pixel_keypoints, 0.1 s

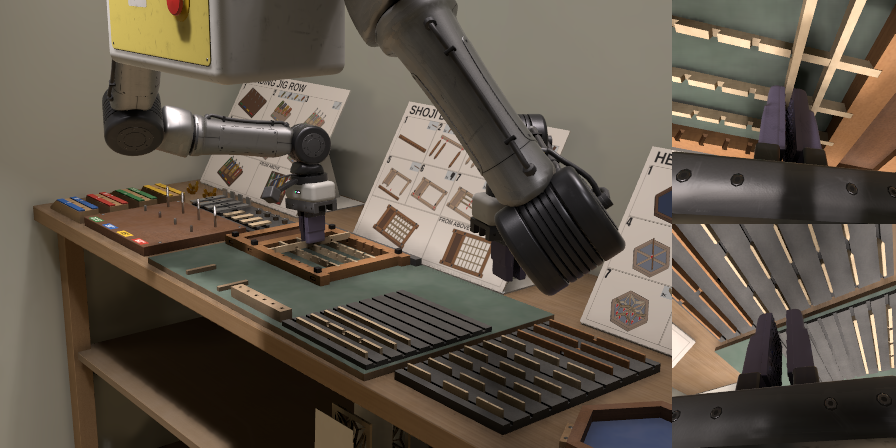R 233 60 1363, 1 96 28, -93 10 -34, 9. L -44 21 1907, 6 98 19, -59 -12 80, 4. Base. Camera 581, -1 -96 -27

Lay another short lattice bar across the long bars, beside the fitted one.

R675435500682562501661566500 L476425495474516498480520501 B500500500
